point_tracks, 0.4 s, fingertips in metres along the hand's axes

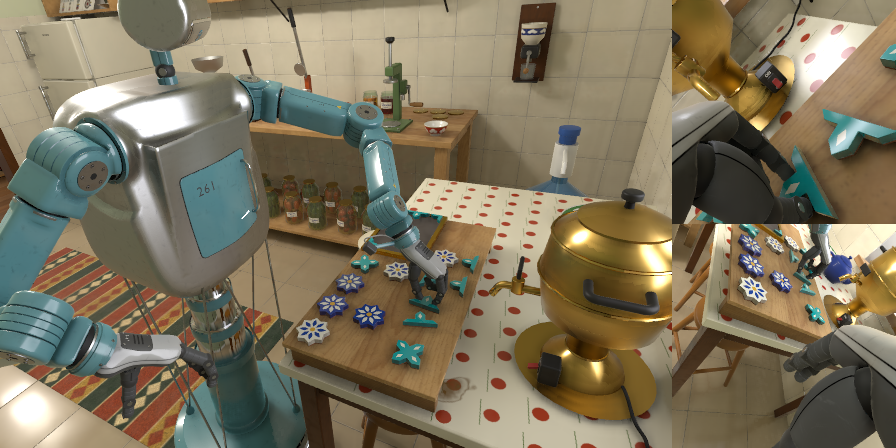R -251 253 611, 8 87 48, 88 -29 39, 96, tips 15 -12 123, 21 106 124, 4 106 125. L 207 168 921, 8 87 48, -84 -21 50, 8, tips 15 -31 124, 16 -65 125, 6 -44 74. Base. Camera 694, -8 -87 -48
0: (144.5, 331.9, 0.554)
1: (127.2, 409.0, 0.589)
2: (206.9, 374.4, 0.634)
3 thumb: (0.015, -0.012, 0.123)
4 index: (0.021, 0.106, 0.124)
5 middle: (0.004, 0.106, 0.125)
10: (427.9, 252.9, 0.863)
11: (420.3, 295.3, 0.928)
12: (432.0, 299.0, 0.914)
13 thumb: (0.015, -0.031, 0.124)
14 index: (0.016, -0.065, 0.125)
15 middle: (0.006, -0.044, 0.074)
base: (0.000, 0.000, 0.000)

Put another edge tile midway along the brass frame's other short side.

0: (144.4, 332.0, 0.553)
1: (127.1, 409.1, 0.589)
2: (206.8, 374.5, 0.634)
10: (427.5, 246.8, 0.859)
11: (421.6, 290.3, 0.922)
12: (430.0, 292.9, 0.912)
13 thumb: (0.015, -0.037, 0.123)
14 index: (0.016, -0.061, 0.124)
15 middle: (0.006, -0.044, 0.068)
